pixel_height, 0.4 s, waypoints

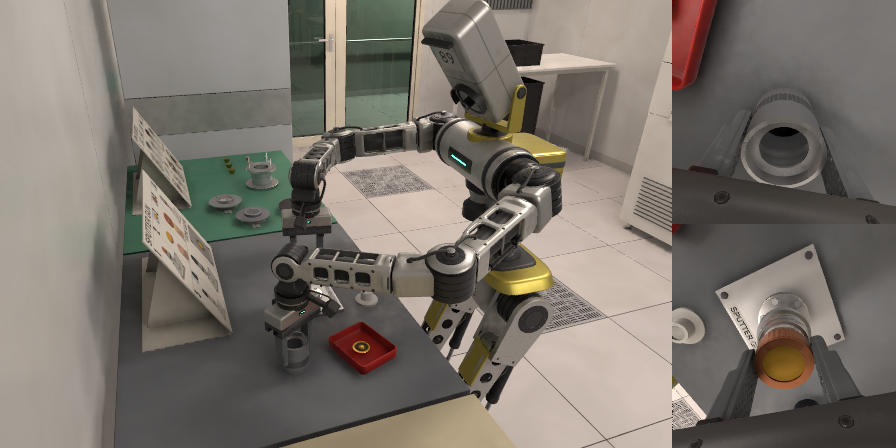R -66 615 1054, 0 100 0, -99 0 -15, 47. L -81 698 822, 0 100 0, -64 0 -77, 58. Base. Camera 740, 0 45 90, 100 0 0

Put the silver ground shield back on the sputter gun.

R306257125499593501490 L294349042500500500490 B500500500
